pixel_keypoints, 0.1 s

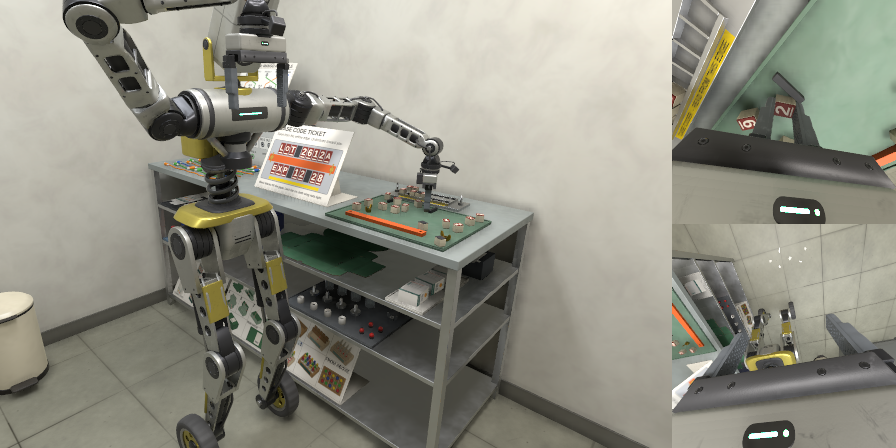R -153 -242 846, -2 94 34, -66 24 -71, 110. L 329 -70 1539, -2 94 34, -20 33 -92, 25. Base. Camera 1326, 2 -94 -34

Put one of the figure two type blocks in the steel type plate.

R420219500 L593415497589466500589462494 B500500500
